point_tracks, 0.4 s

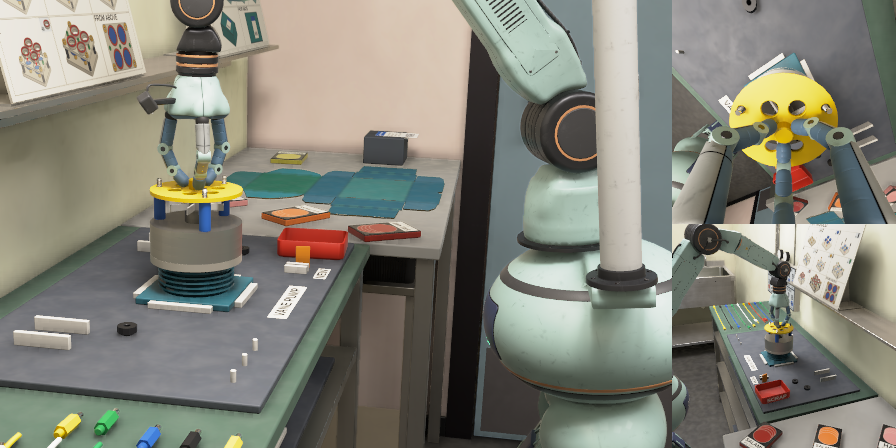R -203 -68 1374, -4 97 24, -33 -24 91, 21, tips 0 -18 147, 16 9 147, -17 10 146. Base. Camera 465, 3 -97 -24
0: (195.9, 94.0, 1.345)
1: (198.1, 179.5, 1.355)
2: (192.5, 173.9, 1.393)
3: (0.000, -0.018, 0.147)
4: (0.016, 0.009, 0.147)
5: (-0.017, 0.010, 0.146)
base: (0.000, 0.000, 0.000)

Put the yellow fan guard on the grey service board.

0: (195.9, 94.0, 1.345)
1: (196.8, 178.2, 1.364)
2: (193.8, 175.1, 1.384)
3: (0.000, -0.006, 0.141)
4: (0.001, 0.000, 0.139)
5: (-0.003, 0.001, 0.139)
